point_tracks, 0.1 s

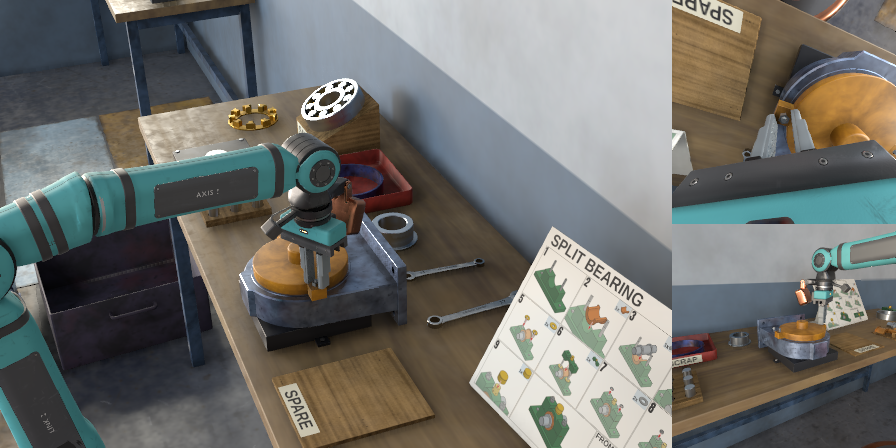R -34 94 1676, 5 86 50, -78 -28 55, 21. Camera 1054, -5 -86 -50
0: (311.5, 217.4, 1.616)
1: (324.6, 280.7, 1.665)
2: (306.4, 273.4, 1.687)

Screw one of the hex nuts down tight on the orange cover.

0: (311.4, 217.6, 1.616)
1: (327.2, 276.8, 1.675)
2: (303.8, 277.4, 1.676)
